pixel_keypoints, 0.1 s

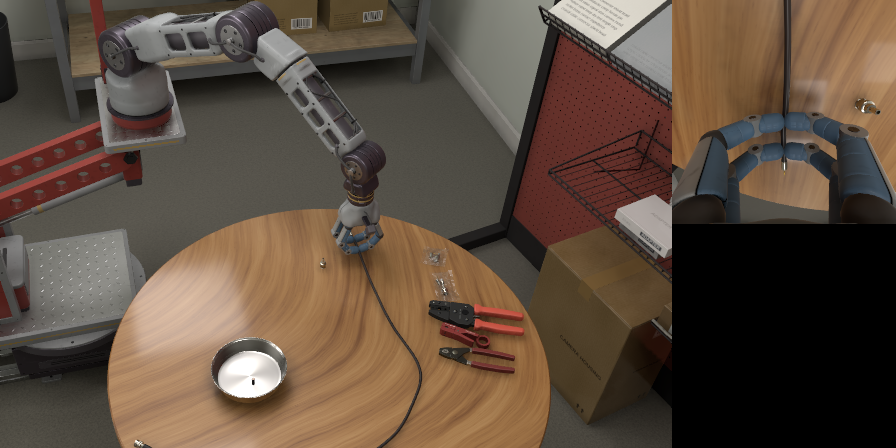R 48 55 1817, -5 75 66, -95 18 -27, 0, tips 18 -7 130, 18 8 131, -18 7 131, -18 -8 131. Camera 1256, 5 -75 -66

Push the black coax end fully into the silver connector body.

R521473498523530498515532498t500523480i500466467m500466467r500535467
